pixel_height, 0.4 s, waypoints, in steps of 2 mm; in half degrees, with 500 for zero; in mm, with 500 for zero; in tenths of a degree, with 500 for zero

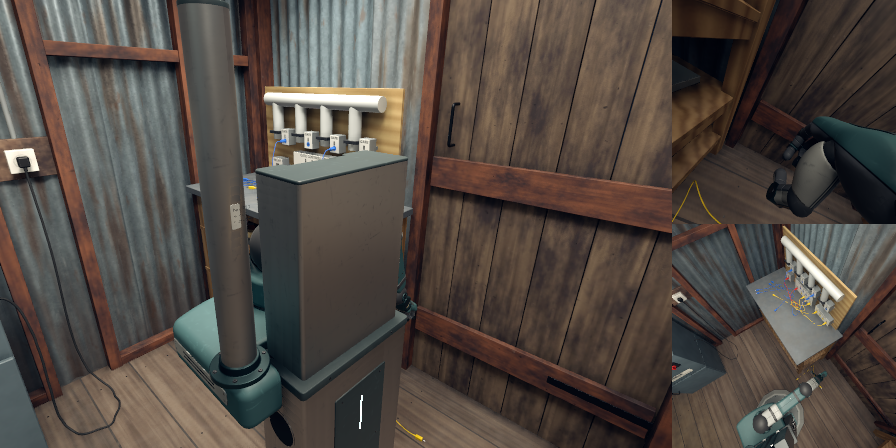R 261 830 1141, -9 98 15, 78 -2 63, 8, tips 18 31 106, 18 63 108, 6 44 74. Base. Camera 1325, 0 35 93, 100 -1 0

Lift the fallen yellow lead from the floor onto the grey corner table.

R400343200500500500501t500500501i500500500m500501500 B500500500
